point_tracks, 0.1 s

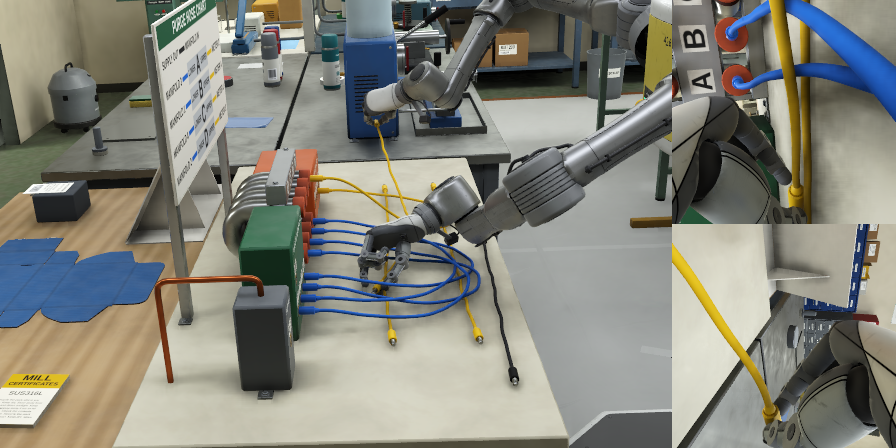R 108 -275 2235, -4 28 96, -100 3 -5, 1, tips 16 38 135, 18 61 136, 7 49 68, -11 47 60. L 77 112 1616, -30 83 -47, 93 14 -35, 12, tips 15 -30 135, 16 -71 136, 7 -47 80, -11 -44 72. Base. Camera 724, -5 -93 -37
0: (379.5, 101.2, 2.120)
1: (379.3, 120.0, 2.236)
2: (371.4, 120.2, 2.235)
3: (0.016, 0.038, 0.135)
4: (0.018, 0.061, 0.136)
5: (0.007, 0.049, 0.068)
6: (-0.011, 0.047, 0.060)
10: (391.7, 229.2, 1.673)
11: (382.7, 282.1, 1.610)
12: (367.0, 279.4, 1.621)
13: (0.015, -0.030, 0.135)
14: (0.016, -0.071, 0.136)
15: (0.007, -0.047, 0.080)
16: (-0.011, -0.044, 0.072)
base: (0.000, 0.000, 0.000)

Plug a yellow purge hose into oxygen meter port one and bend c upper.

0: (379.5, 101.1, 2.120)
1: (379.1, 119.9, 2.235)
2: (371.7, 120.1, 2.234)
3: (0.012, 0.054, 0.129)
4: (0.020, 0.046, 0.130)
10: (392.2, 231.4, 1.674)
11: (382.3, 284.2, 1.612)
12: (368.3, 281.8, 1.622)
13: (0.015, -0.033, 0.134)
14: (0.016, -0.068, 0.136)
15: (0.007, -0.047, 0.079)
